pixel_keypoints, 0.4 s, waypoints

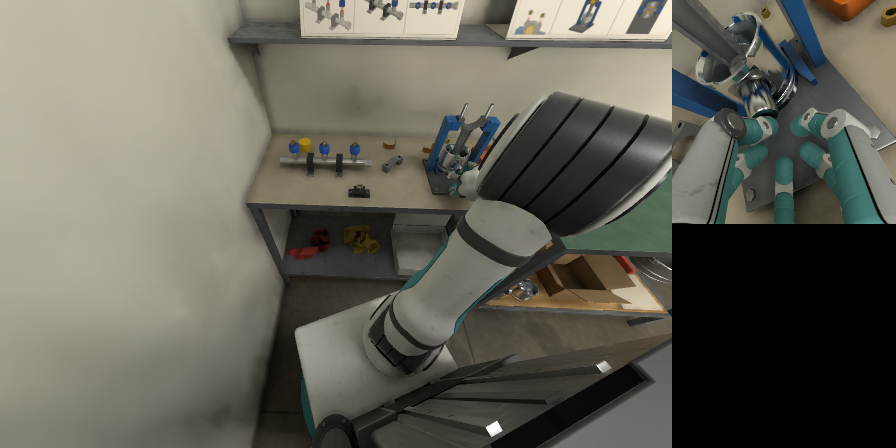R 429 -152 775, 3 -30 95, -2 95 30, 31, tips 0 -23 147, 22 -7 147, 14 19 147, -14 19 147, -23 -8 147. Base. Camera 571, 0 -61 -80

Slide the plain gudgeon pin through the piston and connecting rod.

R641436510622421510620439506t500501500i499500500m499499500r501499500l502501500 B500500500
